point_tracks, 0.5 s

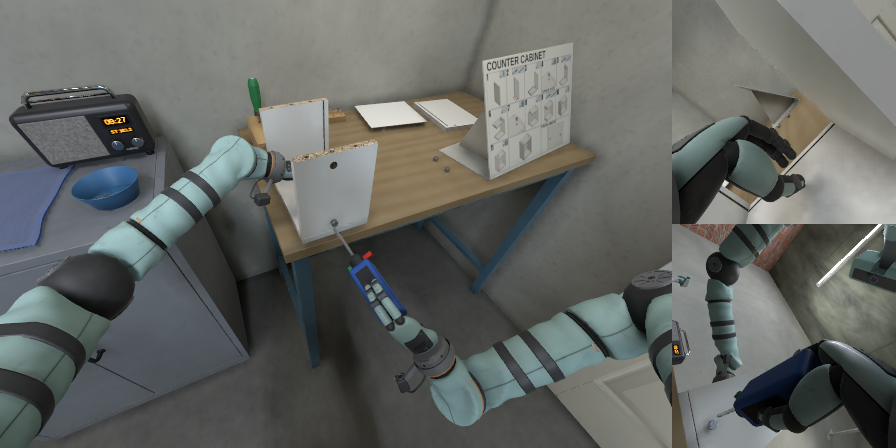R 69 113 443, -45 -67 59, -42 -43 -80, 37, tips 13 14 104, 18 63 105, 4 64 104. L -34 -75 613, 38 52 77, -83 55 4, 18, tips 13 -24 104, 20 -54 105, 5 -54 105. Base. Head -4 35. Camera 439, 1 -70 -71
0: (421.1, 359.3, 0.372)
1: (380.5, 293.3, 0.466)
2: (370.5, 285.8, 0.420)
3: (0.013, 0.014, 0.104)
4: (0.018, 0.063, 0.105)
5: (0.004, 0.064, 0.104)
10: (295.1, 154.1, 0.521)
11: (314.0, 195.4, 0.614)
12: (327.3, 186.5, 0.612)
13: (0.013, -0.024, 0.104)
14: (0.020, -0.054, 0.105)
15: (0.005, -0.054, 0.105)
base: (0.000, 0.000, 0.000)
head: (-0.062, 0.610)

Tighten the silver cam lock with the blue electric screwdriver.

0: (420.9, 357.7, 0.372)
1: (379.3, 291.1, 0.460)
2: (371.9, 285.5, 0.426)
3: (0.013, 0.032, 0.100)
4: (0.018, 0.051, 0.103)
5: (0.004, 0.056, 0.102)
10: (294.4, 154.1, 0.521)
11: (313.3, 195.4, 0.613)
12: (326.6, 186.5, 0.612)
15: (0.005, -0.054, 0.106)
head: (-0.064, 0.610)
